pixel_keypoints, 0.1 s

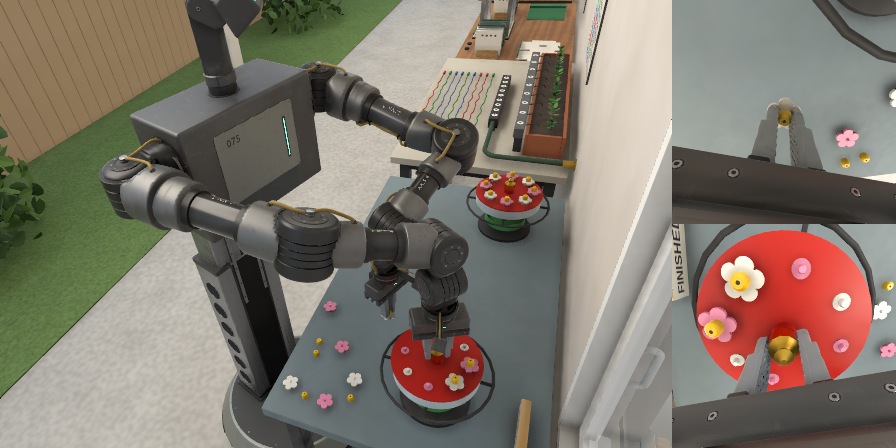R 212 266 986, 10 78 62, -99 11 2, 29. L 131 215 1185, 9 78 62, -71 49 -50, 14. Base. Camera 1805, -10 -78 -62

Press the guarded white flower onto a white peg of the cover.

R601633499604692495595686503 L549575500548629503553622497 B500500500
